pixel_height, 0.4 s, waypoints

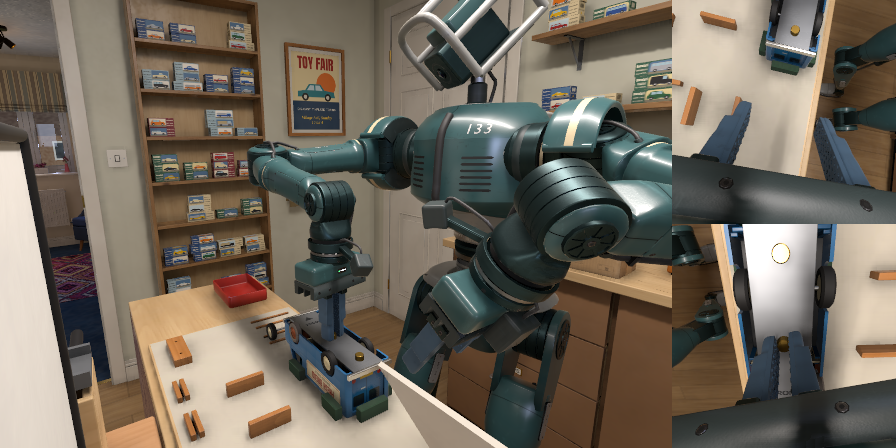R -12 294 562, 0 100 0, -72 0 -69, 11. L 107 224 379, -32 82 47, 84 1 54, 60. Base. Camera 390, 0 21 98, 100 2 0

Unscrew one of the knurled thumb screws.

R332329096500396501489 L437348166 B500500500
